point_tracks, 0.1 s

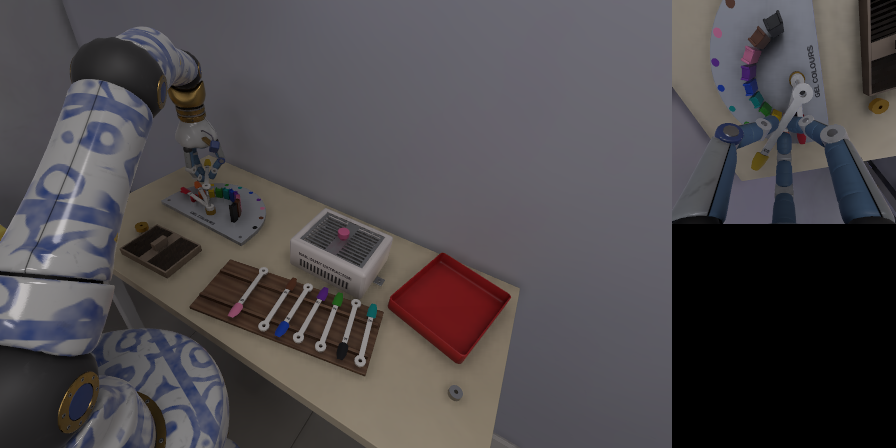R -334 -127 848, -7 76 65, -97 10 -22, 11, tips 0 -15 147, 11 6 146, -11 7 146. Base. Camera 1323, 9 -77 -64
0: (194.0, 128.7, 0.770)
1: (210.0, 172.8, 0.851)
2: (197.0, 173.6, 0.844)
3: (0.000, -0.015, 0.147)
4: (0.011, 0.006, 0.146)
5: (-0.011, 0.007, 0.146)
base: (0.000, 0.000, 0.000)

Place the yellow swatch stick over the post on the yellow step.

0: (194.2, 130.4, 0.773)
1: (207.9, 174.3, 0.853)
2: (199.6, 174.8, 0.848)
3: (0.000, -0.011, 0.145)
4: (0.009, 0.003, 0.145)
5: (-0.010, 0.004, 0.145)
